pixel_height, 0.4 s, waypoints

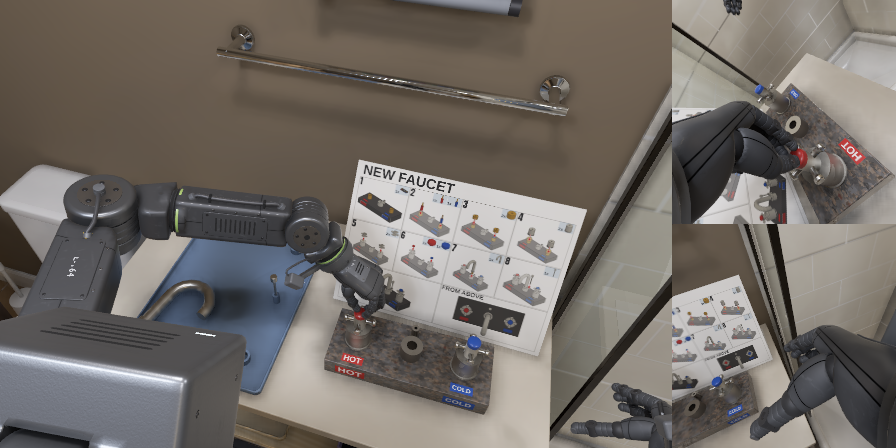R 345 625 272, -53 65 54, 81 18 56, 81, tips 13 -10 103, 18 89 104, 3 90 105, -11 90 102, -24 88 86. L 53 739 501, 3 100 7, -93 0 36, 4, tips 14 -32 105, 20 -48 106, 5 -48 106, -8 -34 56, -18 -33 50. Base. Camera 885, 1 72 69, 100 -1 0

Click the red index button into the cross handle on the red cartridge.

R600408260 L351301160498501501521t499514500i500490499m501486499r500500500l500501500 B500500500
